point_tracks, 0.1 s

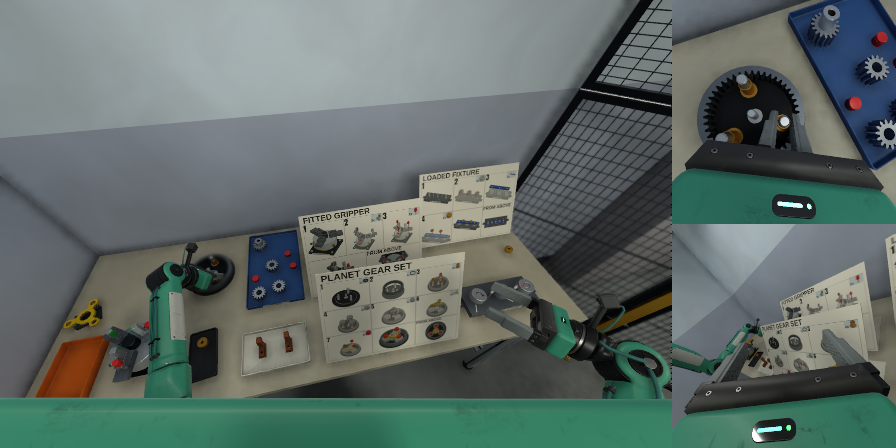R 342 162 530, -79 -39 48, 58 -23 78, 110. L -430 183 897, 22 15 96, 92 31 -26, 18. Base. Camera 833, 0 -67 -75
0: (564.0, 332.8, 0.473)
1: (492.3, 314.8, 0.480)
2: (497.3, 286.1, 0.581)
10: (189.8, 275.4, 0.782)
11: (220.1, 275.5, 0.892)
12: (211.7, 271.7, 0.902)
base: (0.000, 0.000, 0.000)

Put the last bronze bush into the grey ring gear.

0: (563.8, 332.7, 0.473)
1: (492.1, 314.7, 0.480)
2: (497.2, 286.0, 0.581)
10: (189.9, 275.5, 0.782)
11: (221.9, 276.4, 0.891)
12: (210.3, 271.1, 0.905)
